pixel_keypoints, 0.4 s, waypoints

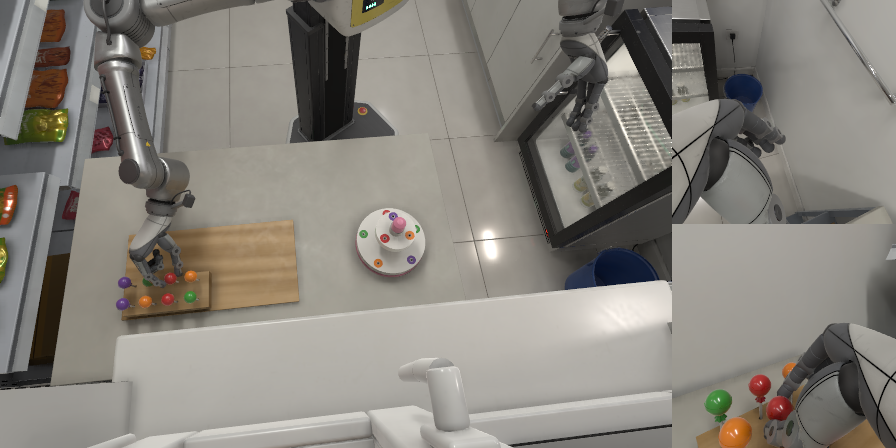R -385 122 868, 26 82 51, -69 52 -49, 12, tips 15 31 134, 16 71 136, 7 47 80, -11 44 71. L 449 -216 747, -37 86 37, -89 -20 -41, 104, tips 9 10 133, 25 -112 135, 6 -113 135, -11 -113 131. Base. Camera 950, 2 -36 -93

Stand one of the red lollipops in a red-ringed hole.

R296502440329565442320573448t501515496i502485496m500500497r500500497 L761244500703321500743351500 B500500500
